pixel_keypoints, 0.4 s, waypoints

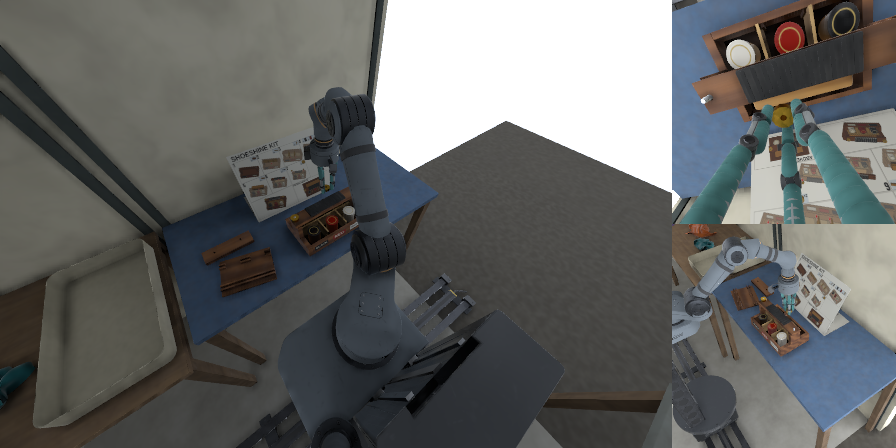R -41 -151 912, -1 61 79, -46 70 -55, 29. Base. Camera 807, 0 -61 -79

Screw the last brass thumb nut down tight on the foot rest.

R510395496508428494509437498 B500500500
